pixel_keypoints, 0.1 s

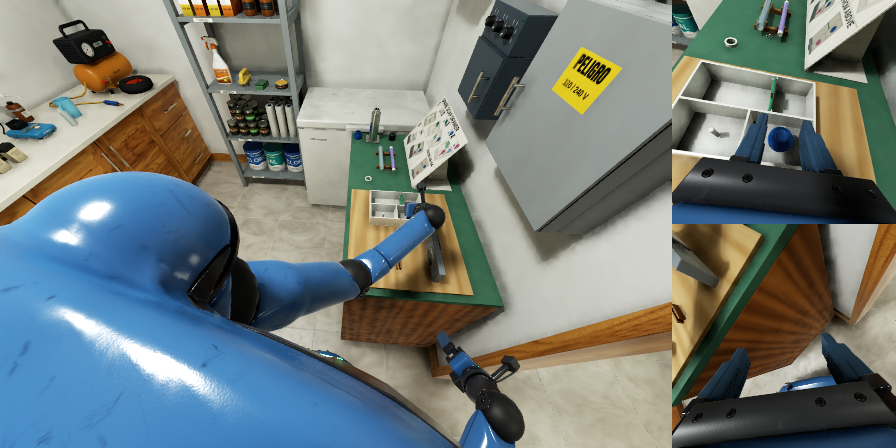R 345 365 647, 16 1 99, 70 71 -12, 94. L 308 -70 897, 8 -22 97, 100 7 -6, 42. Base. Camera 771, 0 -61 -79

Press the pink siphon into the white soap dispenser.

R636728499 L583480466582473471566472471 B500500500
